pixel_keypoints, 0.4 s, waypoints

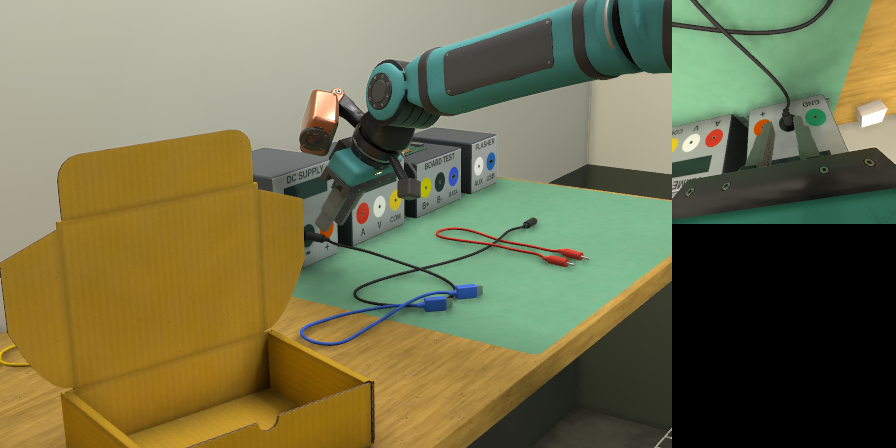R -5 -8 1487, -43 72 55, -59 24 -77, 28. Base. Camera 1340, -2 -96 -28

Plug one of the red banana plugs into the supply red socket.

R575372488563461495535468505 B500500500
